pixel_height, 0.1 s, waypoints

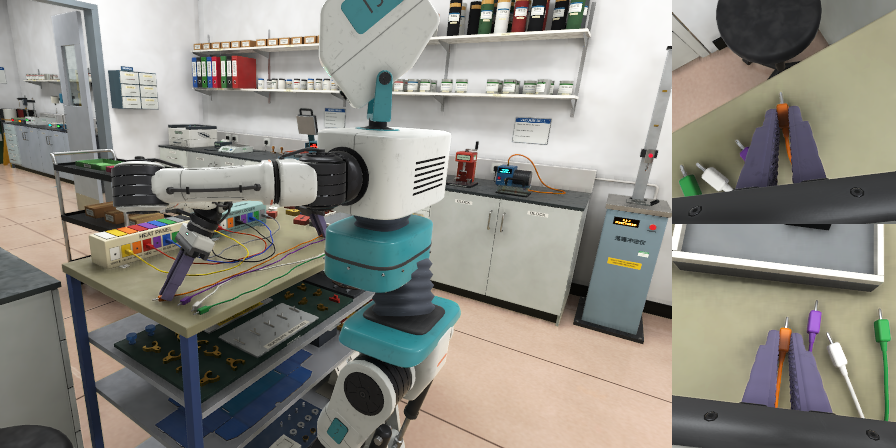R -29 454 1441, 30 86 40, 80 0 -60, 12. L -389 454 907, -42 87 -28, -56 0 83, 12. Base. Camera 471, 1 28 96, 100 -4 0

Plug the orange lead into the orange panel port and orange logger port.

R322232015500500500489 L166293015500500500488 B500500500
